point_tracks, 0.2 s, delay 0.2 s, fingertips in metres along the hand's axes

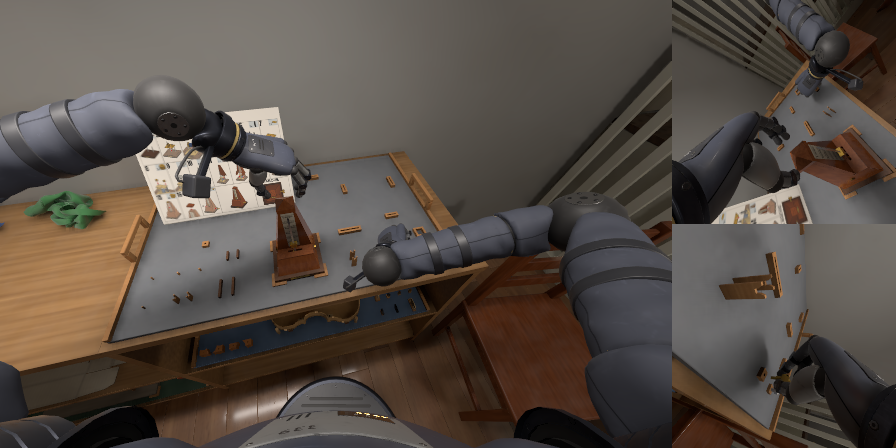R 185 74 634, 69 33 65, -23 -75 63, 0, tips 15 37 124, 16 55 126, 7 43 68, -10 41 60, -21 40 55. L -108 -66 475, -5 41 91, -98 17 -13, 48, tips 15 -15 125, 24 -78 126, 6 -78 125, -10 -40 66, -22 -39 60. Base. Head 0 50. Camera 1410, 0 -64 -77
0: (377.9, 237.3, 0.557)
1: (404.5, 253.2, 0.628)
2: (401.5, 247.2, 0.641)
3 thumb: (0.015, 0.037, 0.124)
4 index: (0.016, 0.055, 0.126)
5 middle: (0.007, 0.043, 0.068)
6 ring: (-0.010, 0.041, 0.060)
7 little: (-0.021, 0.040, 0.055)
10: (269.7, 149.4, 0.365)
11: (264.7, 193.1, 0.470)
12: (298.4, 187.9, 0.479)
13 thumb: (0.015, -0.015, 0.125)
14 index: (0.024, -0.078, 0.126)
15 middle: (0.006, -0.078, 0.125)
16 ring: (-0.010, -0.040, 0.066)
17 little: (-0.022, -0.039, 0.060)
base: (0.000, 0.000, 0.000)
head: (0.002, 0.873)

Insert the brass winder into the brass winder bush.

0: (389.4, 220.2, 0.517)
1: (406.3, 244.9, 0.599)
2: (403.3, 238.6, 0.611)
3 thumb: (0.015, 0.042, 0.123)
4 index: (0.017, 0.051, 0.125)
7 little: (-0.021, 0.040, 0.054)
10: (269.9, 149.5, 0.365)
11: (264.7, 193.2, 0.470)
12: (298.6, 188.0, 0.479)
13 thumb: (0.015, -0.014, 0.125)
14 index: (0.024, -0.079, 0.126)
17 little: (-0.021, -0.039, 0.060)
head: (0.004, 0.872)
